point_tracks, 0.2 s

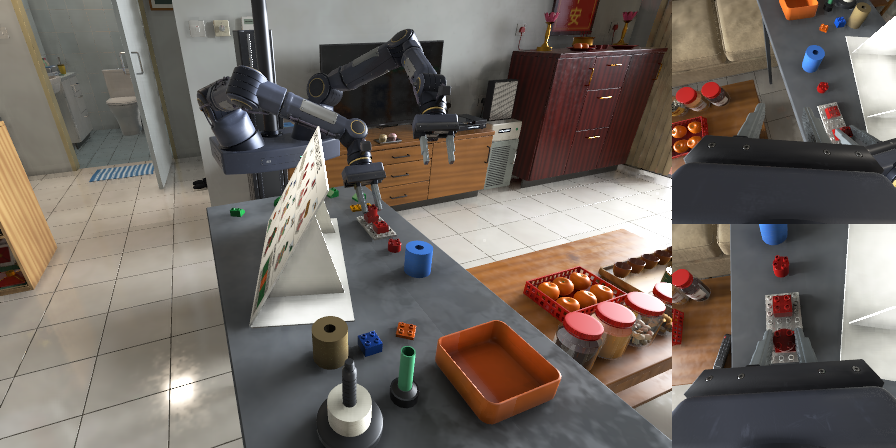R 97 -45 1020, 22 95 -20, -95 16 -26, 30. L 265 -168 963, 2 95 -32, -100 2 0, 54. Base. Camera 483, -2 -88 -47
0: (360.5, 166.1, 1.045)
1: (379.1, 205.3, 1.027)
2: (362.0, 208.0, 1.014)
10: (433.1, 117.8, 1.001)
11: (423.6, 158.1, 0.963)
12: (452.1, 157.6, 0.963)
base: (0.000, 0.000, 0.000)

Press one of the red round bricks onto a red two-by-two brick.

0: (360.5, 166.8, 1.045)
1: (373.8, 207.0, 1.025)
2: (367.0, 208.1, 1.019)
10: (433.2, 117.9, 1.001)
11: (423.7, 158.3, 0.963)
12: (452.2, 157.7, 0.963)
